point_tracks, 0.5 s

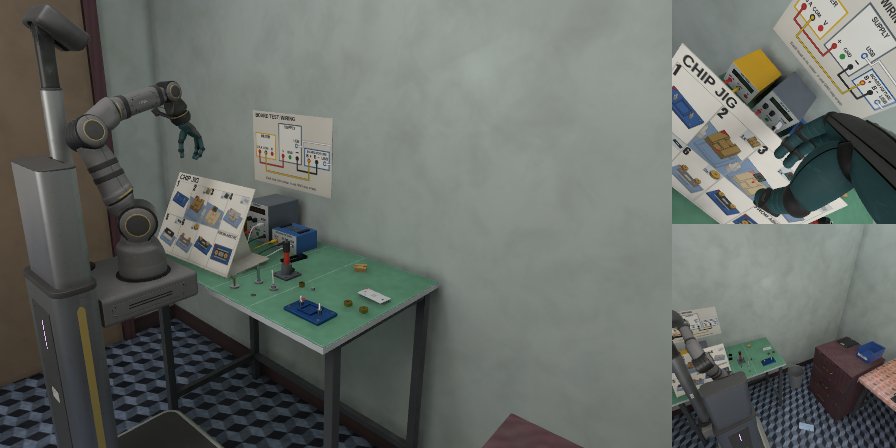R -490 -229 1612, -15 98 15, 63 -2 77, 34, tips 13 16 105, 18 63 105, 3 62 105. Base. Camera 649, 2 -95 -30
0: (191.8, 117.9, 1.594)
1: (180.8, 153.5, 1.591)
2: (194.9, 155.0, 1.633)
3: (0.013, 0.016, 0.105)
4: (0.018, 0.063, 0.105)
5: (0.003, 0.062, 0.105)
base: (0.000, 0.000, 0.000)

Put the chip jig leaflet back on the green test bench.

done
